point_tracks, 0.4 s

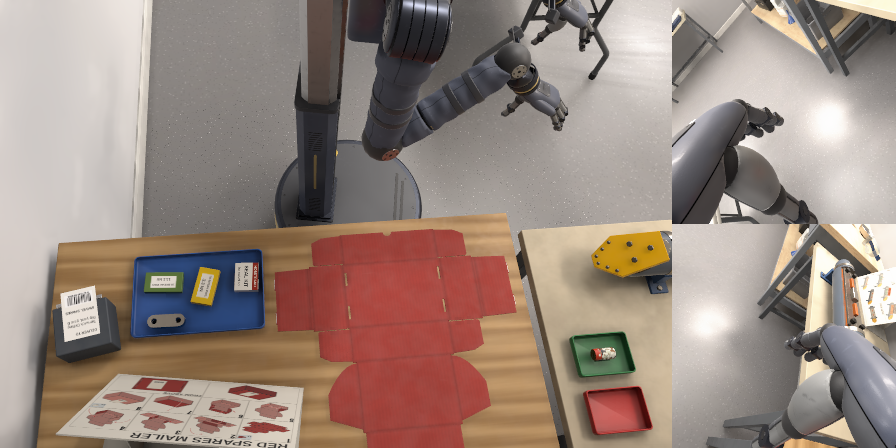R 459 -257 1397, -4 41 91, 100 9 0, 96, tips 15 -12 123, 21 106 124, 4 106 125, -13 107 122, -28 104 102. L 554 -448 1469, -4 41 91, -100 -10 0, 96, tips 15 12 123, 21 -106 124, 4 -106 125, -13 -107 122, -28 -104 102. Base. Camera 1383, 4 -41 -91
0: (548.6, 82.0, 1.287)
1: (505.4, 111.5, 1.397)
2: (554.4, 116.1, 1.397)
3: (0.015, -0.012, 0.123)
4: (0.021, 0.106, 0.124)
5: (0.004, 0.106, 0.125)
6: (-0.013, 0.107, 0.122)
7: (-0.028, 0.104, 0.102)
10: (578.2, 6.3, 1.360)
11: (534.9, 40.1, 1.470)
12: (581.5, 44.6, 1.469)
13: (0.015, 0.012, 0.123)
14: (0.021, -0.106, 0.124)
15: (0.004, -0.106, 0.125)
16: (-0.013, -0.107, 0.122)
17: (-0.028, -0.104, 0.102)
base: (0.000, 0.000, 0.000)

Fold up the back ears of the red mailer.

0: (548.8, 82.5, 1.288)
1: (505.5, 111.9, 1.397)
2: (554.5, 116.6, 1.397)
10: (578.7, 6.6, 1.359)
11: (535.4, 40.3, 1.469)
12: (582.0, 44.9, 1.468)
base: (0.000, 0.000, -0.203)
